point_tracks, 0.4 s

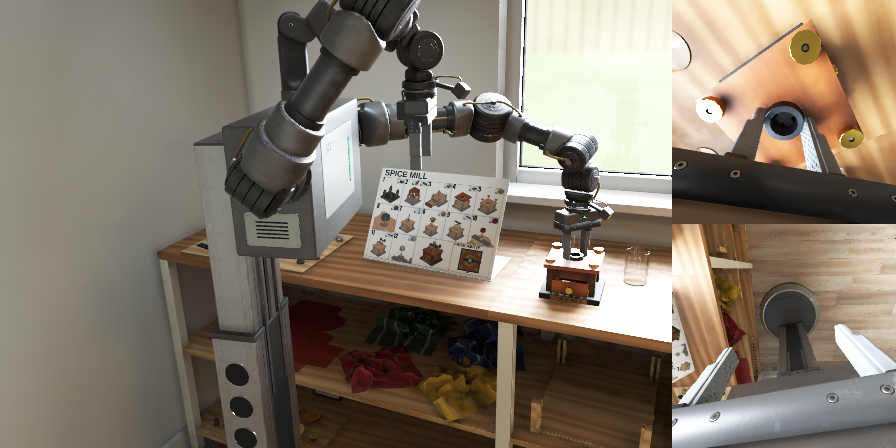R 172 -135 1243, 6 94 33, -30 33 -90, 110. L 634 77 1638, 6 94 32, -95 15 -26, 41. Base. Camera 755, -6 -94 -33
0: (419.4, 95.6, 1.204)
1: (425.8, 148.7, 1.301)
2: (414.6, 163.7, 1.185)
10: (577.0, 209.1, 1.599)
11: (564.3, 254.1, 1.630)
12: (583.9, 250.3, 1.646)
base: (0.000, 0.000, 0.000)

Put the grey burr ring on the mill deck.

0: (419.4, 95.6, 1.204)
1: (425.9, 148.8, 1.301)
2: (414.6, 163.8, 1.185)
10: (577.0, 209.2, 1.599)
11: (562.2, 254.6, 1.628)
12: (586.0, 250.0, 1.648)
